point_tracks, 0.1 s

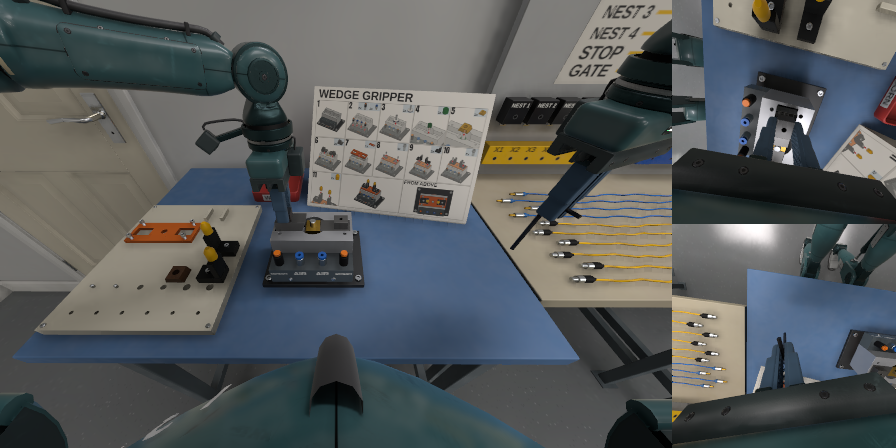R 275 -20 281, -1 71 70, -93 25 -26, 4. L -95 -24 407, 1 77 63, 0 -63 77, 22. Base. Head 0 43. Camera 1245, 0 -73 -68
0: (649.3, 102.6, 0.197)
1: (560.6, 204.7, 0.284)
2: (547.4, 209.0, 0.278)
10: (270.4, 144.3, 0.332)
11: (285.0, 203.6, 0.424)
12: (280.9, 217.1, 0.391)
base: (0.000, 0.000, 0.000)
head: (0.001, 0.751)

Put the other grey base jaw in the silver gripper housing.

0: (649.8, 102.5, 0.196)
1: (559.7, 205.0, 0.283)
2: (548.9, 208.6, 0.278)
10: (270.7, 144.2, 0.333)
11: (284.2, 206.5, 0.417)
12: (282.3, 212.9, 0.402)
